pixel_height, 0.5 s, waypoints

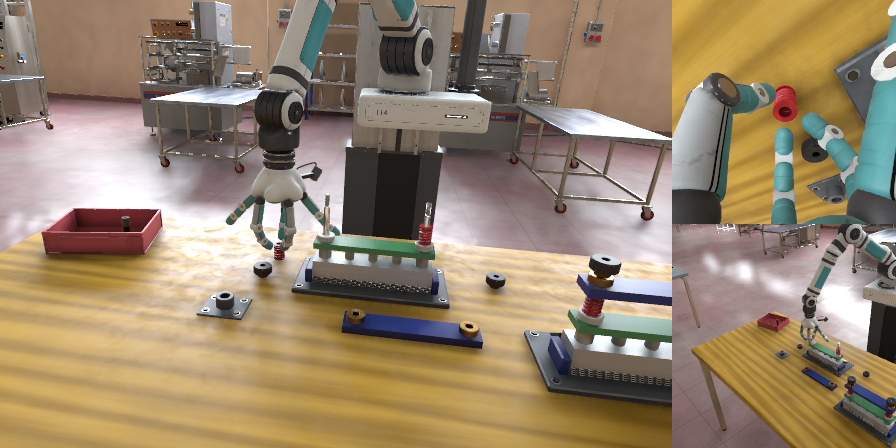R -97 369 844, 0 100 0, -13 0 -99, 34, tips 0 -25 147, 109 -36 133, 15 20 147, -15 20 147, -113 -37 129. Camera 411, 2 37 93, 100 -4 0

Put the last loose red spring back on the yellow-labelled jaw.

R278246025500500500499t500500500i504499496m500500500r500500500l500500500
